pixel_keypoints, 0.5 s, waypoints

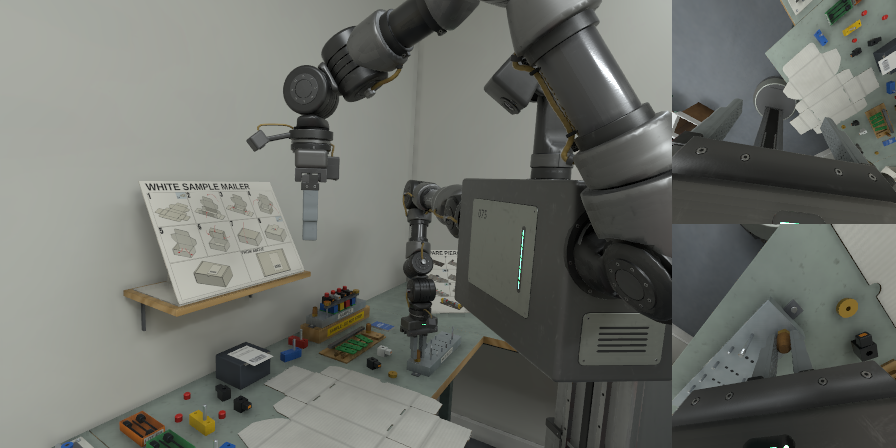R 259 412 1245, -3 99 12, -91 2 -41, 18. L -43 5 635, -3 99 12, -8 -12 99, 110. Camera 605, 3 -99 -12

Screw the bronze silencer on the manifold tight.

R582638501586690502573694499 L474391500472496500473511500
